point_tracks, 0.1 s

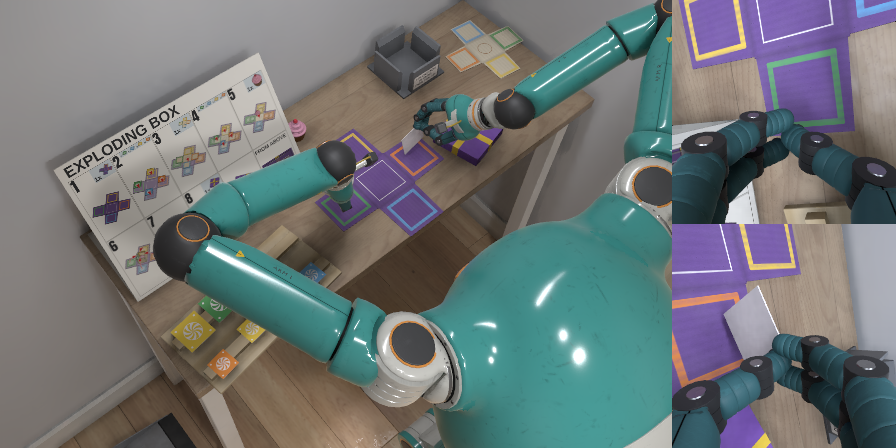R 178 -204 1483, -60 0 80, -34 -91 -25, 0, tips 0 -4 144, 12 1 144, -12 0 144. L 1 -64 1401, 2 15 99, 43 89 -14, 0, tips 0 7 145, 12 -2 146, -12 -3 146. Base. Camera 2021, 0 -52 -85
0: (465.8, 115.9, 1.387)
1: (423.4, 127.7, 1.485)
2: (420.4, 118.4, 1.480)
3: (0.000, -0.004, 0.144)
4: (0.012, 0.001, 0.144)
5: (-0.012, 0.000, 0.144)
10: (334.3, 176.7, 1.282)
11: (337.7, 194.2, 1.399)
12: (333.2, 185.0, 1.402)
13: (0.000, 0.007, 0.145)
14: (0.012, -0.002, 0.146)
15: (-0.012, -0.003, 0.146)
base: (0.000, 0.000, 0.000)

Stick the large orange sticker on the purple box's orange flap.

0: (469.4, 120.5, 1.394)
1: (423.7, 128.8, 1.487)
2: (421.3, 119.4, 1.482)
3: (0.000, 0.021, 0.126)
4: (0.012, -0.017, 0.135)
5: (-0.012, -0.017, 0.134)
10: (346.4, 162.9, 1.299)
11: (352.5, 180.6, 1.416)
12: (348.7, 171.3, 1.419)
14: (0.012, -0.001, 0.146)
